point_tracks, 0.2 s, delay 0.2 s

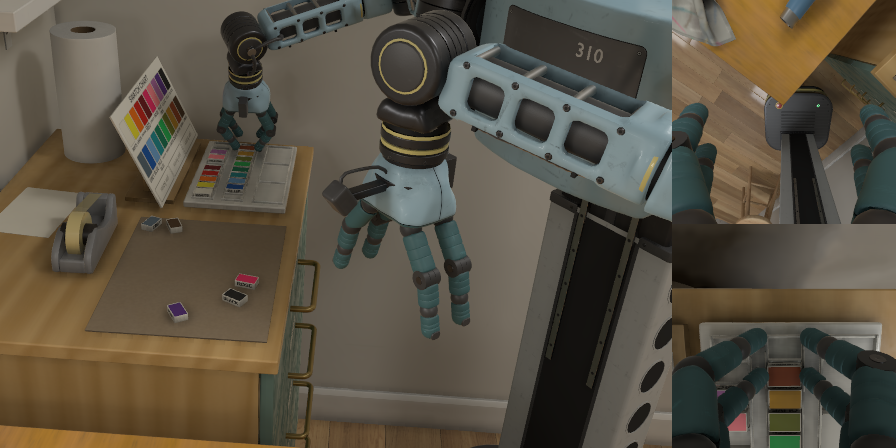R -165 -162 1498, -5 68 73, 100 7 0, 24, tips 19 -20 131, 19 20 131, -19 21 131, -19 -21 131. L 59 56 757, -5 87 49, -59 -43 68, 112, tips 19 66 131, 19 -66 131, -19 -66 131, -19 66 131. Base. Camera 1446, 6 -87 -49
0: (245.1, 85.2, 1.410)
1: (235.6, 135.8, 1.497)
2: (259.1, 137.5, 1.498)
3: (0.019, -0.020, 0.131)
4: (0.019, 0.020, 0.131)
5: (-0.019, 0.021, 0.131)
6: (-0.019, -0.021, 0.131)
10: (410.4, 167.6, 0.698)
11: (355.4, 250.3, 0.802)
12: (445.1, 316.7, 0.712)
13: (0.019, 0.066, 0.131)
14: (0.019, -0.066, 0.131)
15: (-0.019, -0.066, 0.131)
16: (-0.019, 0.066, 0.131)
base: (0.000, 0.000, 0.000)

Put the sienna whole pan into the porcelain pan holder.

0: (245.0, 86.4, 1.410)
1: (231.6, 136.7, 1.498)
2: (262.8, 138.9, 1.498)
3: (0.019, -0.028, 0.131)
4: (0.019, 0.028, 0.131)
5: (-0.019, 0.024, 0.130)
6: (-0.019, -0.024, 0.130)
10: (410.8, 167.6, 0.698)
11: (355.6, 250.2, 0.802)
12: (445.3, 316.8, 0.712)
